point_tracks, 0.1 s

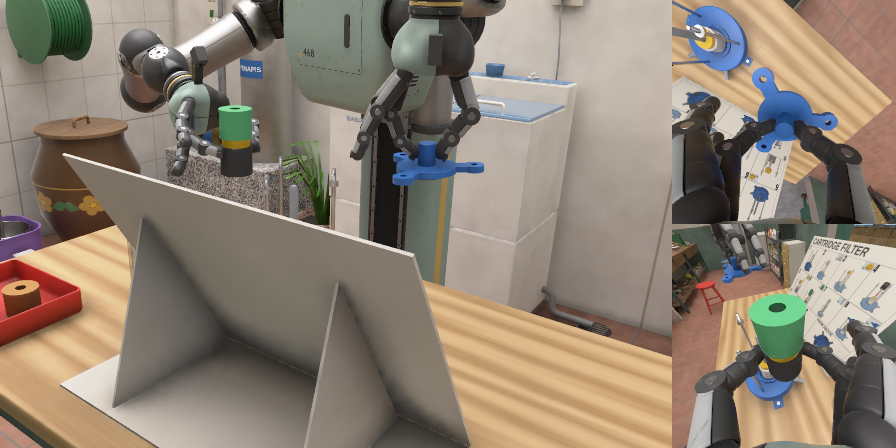R -146 -109 905, 56 60 -57, -79 20 -57, 38, tips 0 -30 144, 23 77 145, 0 26 146, -23 84 143. L 108 -92 758, -1 93 36, 99 5 -9, 15, tips 0 18 144, 23 -77 145, 0 -15 146, -23 -81 144. Camera 438, 2 -94 -35
0: (195.2, 104.2, 0.973)
1: (250.1, 143.2, 0.922)
2: (213.7, 148.6, 0.888)
3: (0.000, -0.030, 0.144)
4: (0.023, 0.077, 0.145)
5: (0.000, 0.026, 0.146)
6: (-0.023, 0.084, 0.143)
10: (432.7, 40.6, 0.715)
11: (440.9, 145.9, 0.756)
12: (410.9, 144.8, 0.760)
13: (0.000, 0.018, 0.144)
14: (0.023, -0.077, 0.145)
15: (0.000, -0.015, 0.146)
16: (-0.023, -0.081, 0.144)

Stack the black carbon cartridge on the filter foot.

0: (223.8, 96.3, 0.955)
1: (276.9, 136.3, 0.899)
2: (250.2, 140.1, 0.874)
3: (0.000, -0.011, 0.138)
4: (0.023, 0.078, 0.145)
5: (0.000, -0.002, 0.136)
6: (-0.023, 0.088, 0.139)
10: (432.7, 40.2, 0.715)
11: (434.6, 145.3, 0.757)
12: (417.1, 144.6, 0.759)
13: (0.000, 0.001, 0.137)
14: (0.023, -0.078, 0.145)
15: (0.000, 0.016, 0.129)
16: (-0.023, -0.080, 0.145)
